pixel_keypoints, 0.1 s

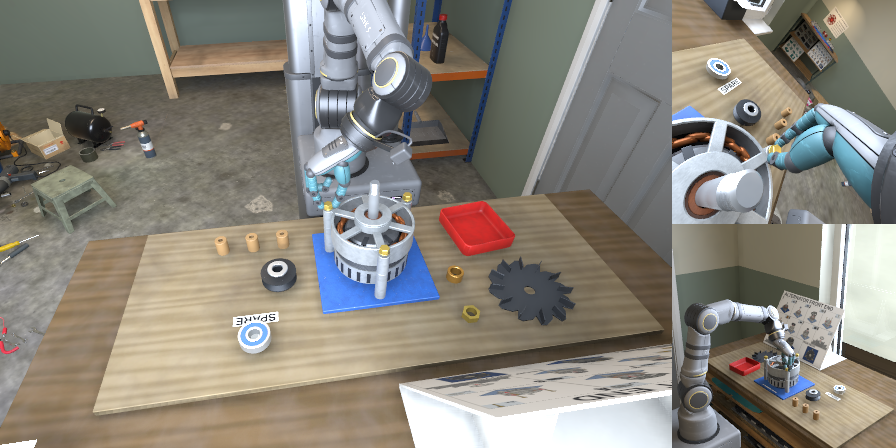R -14 -36 636, 1 75 67, -100 6 -5, 4, tips 13 27 105, 13 50 106, 5 36 62. Base. Camera 527, -1 -74 -67

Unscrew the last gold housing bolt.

R488368501497465501486467500t501504499i502494498m500500500 B500500500
